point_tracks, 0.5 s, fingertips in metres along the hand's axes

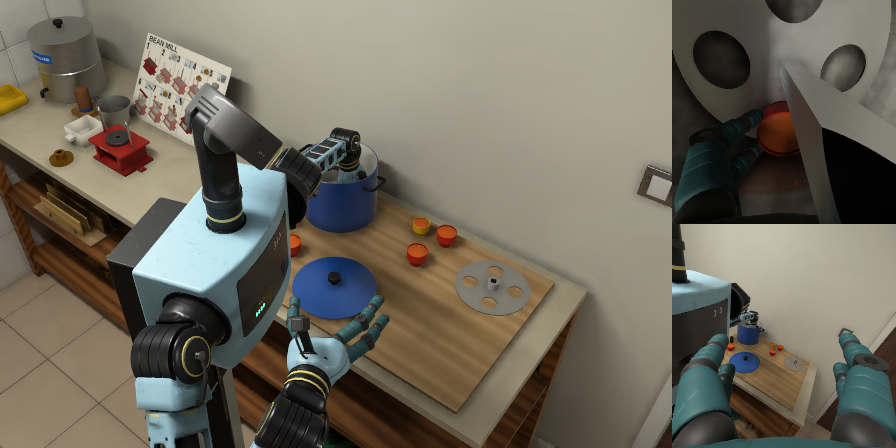R 2 132 1012, 27 -56 78, 93 -5 -36, 112, tips 19 -66 131, 19 66 131, -19 66 131, -19 -66 131. L 60 -66 2009, 16 74 66, 56 -62 55, 41, tips 19 28 131, 19 -29 131, -19 -28 131, -19 28 131. Base. Camera 1363, 0 -75 -66
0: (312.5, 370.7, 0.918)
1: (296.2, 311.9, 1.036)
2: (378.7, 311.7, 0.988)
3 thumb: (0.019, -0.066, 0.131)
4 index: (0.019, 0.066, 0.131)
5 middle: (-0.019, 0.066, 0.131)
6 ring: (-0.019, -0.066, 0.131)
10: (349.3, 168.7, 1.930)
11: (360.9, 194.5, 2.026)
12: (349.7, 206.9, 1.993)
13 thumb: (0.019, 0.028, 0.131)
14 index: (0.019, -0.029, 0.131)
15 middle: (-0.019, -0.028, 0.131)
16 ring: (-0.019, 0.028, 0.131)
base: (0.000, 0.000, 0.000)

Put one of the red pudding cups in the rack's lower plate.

0: (312.3, 371.1, 0.918)
1: (296.1, 312.2, 1.035)
2: (378.6, 312.0, 0.988)
10: (349.1, 170.6, 1.935)
11: (359.4, 197.7, 2.027)
12: (350.9, 207.0, 2.002)
13 thumb: (0.019, 0.022, 0.130)
14 index: (0.020, -0.020, 0.129)
15 middle: (-0.018, -0.019, 0.129)
16 ring: (-0.018, 0.019, 0.129)
base: (0.000, 0.000, -0.001)
